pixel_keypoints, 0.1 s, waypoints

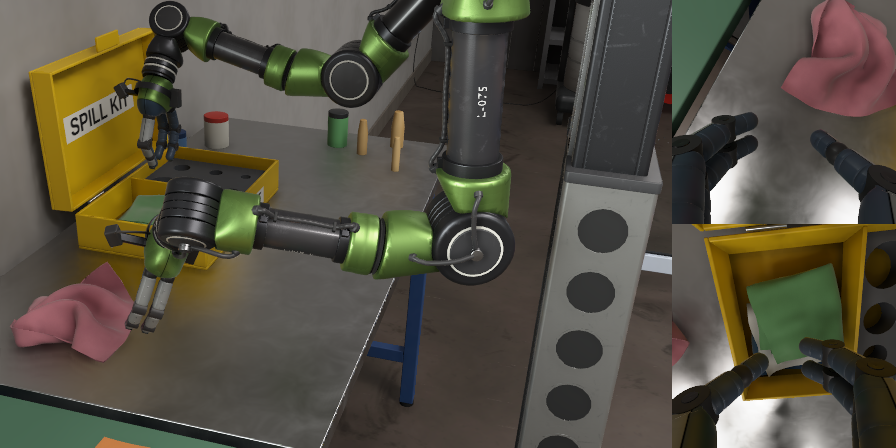R -329 -126 1495, -7 90 44, 26 -41 87, 28, tips 0 -22 145, 12 22 146, -12 23 146. L -277 119 1153, -42 77 49, -11 -58 81, 46, tips 0 32 145, 12 -31 147, -12 -31 147. Base. Camera 713, 4 -90 -43

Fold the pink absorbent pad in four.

R317319470308421470321405474t500499501i500501501m500500500 L316523505300599507295645503t500500501i500500500m500499500 B500500500
